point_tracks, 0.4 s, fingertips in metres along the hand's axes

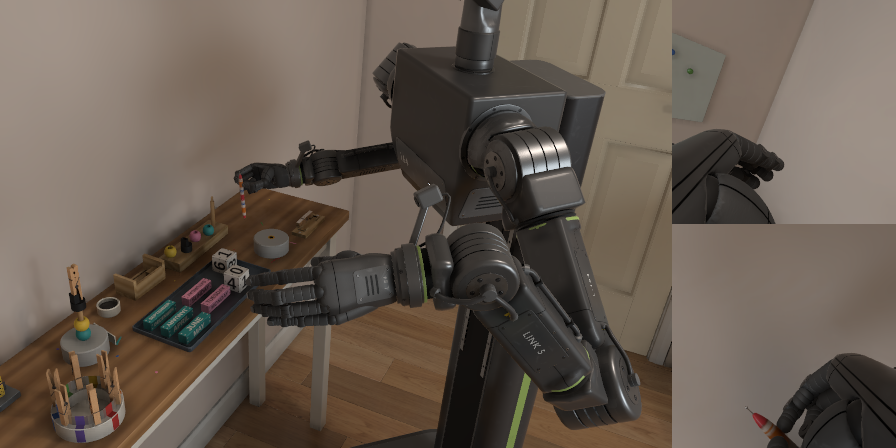R -214 -85 1471, -66 49 -58, -75 -33 57, 0, tips 15 29 91, 16 46 92, 5 36 61, -8 34 54, -18 33 48. L -51 53 715, -77 2 64, 62 -20 76, 81, tips 13 10 103, 18 -89 104, 3 -89 105, -11 -90 102, -24 -88 86. Base. Camera 853, 5 -87 -49
0: (276.7, 161.1, 1.540)
1: (241.3, 185.9, 1.465)
2: (235.3, 183.2, 1.477)
3 thumb: (0.015, 0.029, 0.091)
4 index: (0.016, 0.046, 0.092)
5 middle: (0.005, 0.036, 0.061)
6 ring: (-0.008, 0.034, 0.054)
7 little: (-0.018, 0.033, 0.048)
10: (378.4, 276.2, 0.639)
11: (317.9, 261.5, 0.753)
12: (254.4, 285.1, 0.677)
13 thumb: (0.013, 0.010, 0.103)
14 index: (0.018, -0.089, 0.104)
15 middle: (0.003, -0.089, 0.105)
16 ring: (-0.011, -0.090, 0.102)
17 little: (-0.024, -0.088, 0.086)
base: (0.000, 0.000, 0.000)

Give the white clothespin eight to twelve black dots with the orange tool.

0: (309.4, 150.4, 1.619)
1: (277.3, 173.2, 1.544)
2: (271.3, 170.7, 1.556)
3 thumb: (0.015, 0.030, 0.091)
4 index: (0.016, 0.045, 0.091)
5 middle: (0.005, 0.036, 0.060)
10: (378.7, 276.0, 0.639)
11: (318.1, 261.4, 0.753)
12: (254.7, 285.0, 0.677)
